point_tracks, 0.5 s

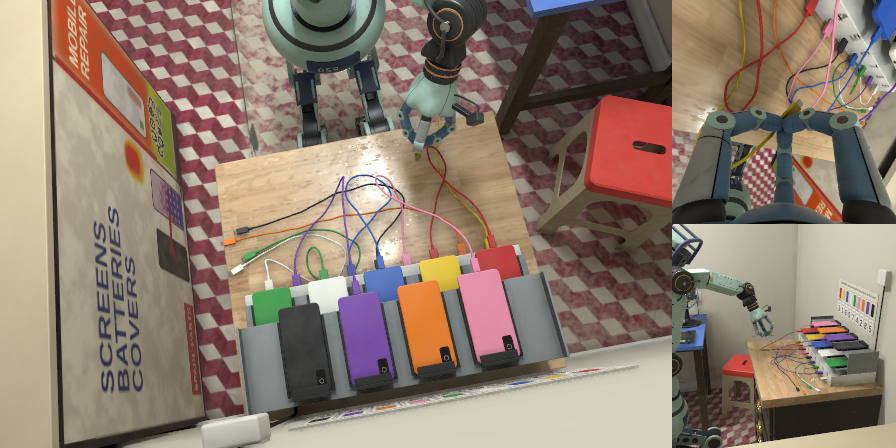R 153 -147 1017, -13 68 72, -96 8 -25, 1, tips 0 -10 132, 7 3 131, -6 4 133. Base. Camera 1054, -7 -28 -96
0: (434.1, 89.2, 0.930)
1: (422.4, 144.1, 1.019)
2: (412.0, 144.6, 1.014)
3: (0.000, -0.010, 0.132)
4: (0.007, 0.003, 0.131)
5: (-0.006, 0.004, 0.133)
base: (0.000, 0.000, 0.000)

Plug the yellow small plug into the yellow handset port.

0: (438.5, 147.4, 0.896)
1: (430.5, 201.8, 0.980)
2: (420.9, 204.2, 0.973)
3: (0.000, -0.005, 0.128)
4: (0.001, 0.000, 0.126)
5: (0.004, -0.002, 0.125)
